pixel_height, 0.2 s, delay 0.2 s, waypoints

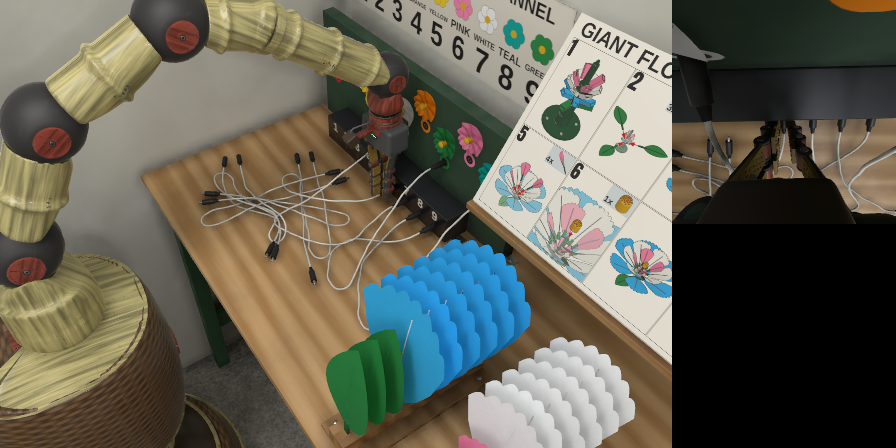R 70 884 989, 0 100 0, 56 0 -83, 10. Camera 919, -3 71 71, 100 4 0

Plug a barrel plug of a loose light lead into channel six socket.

R382187038500500500514
